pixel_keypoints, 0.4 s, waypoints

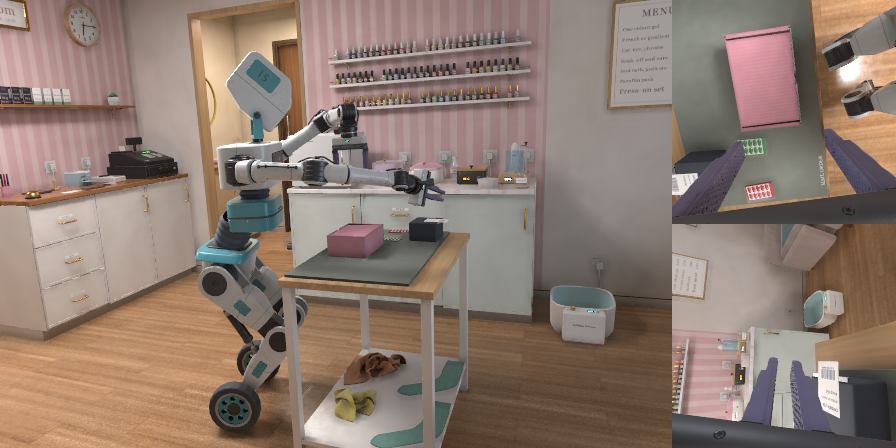R 399 -108 1938, 69 17 71, -20 98 -4, 18. L 63 -172 1972, 8 98 19, -93 0 38, 104. Base. Camera 496, -5 -98 -20

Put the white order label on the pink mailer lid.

R585486510 L514426510 B500500500
